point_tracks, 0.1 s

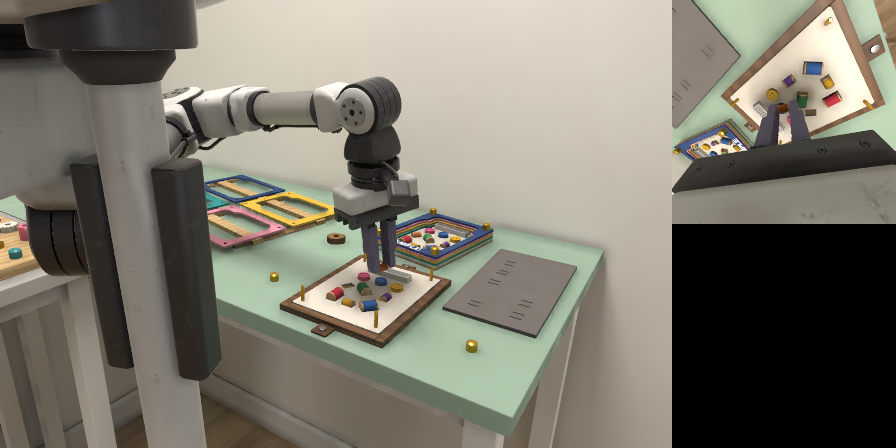R 65 53 755, 11 91 40, -86 28 -42, 16. Base. Camera 371, 1 -94 -35
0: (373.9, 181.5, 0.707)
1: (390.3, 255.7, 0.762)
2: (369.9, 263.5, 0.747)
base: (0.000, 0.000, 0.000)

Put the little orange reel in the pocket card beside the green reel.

0: (345.8, 184.1, 0.720)
1: (363.2, 257.6, 0.773)
2: (346.1, 263.5, 0.763)
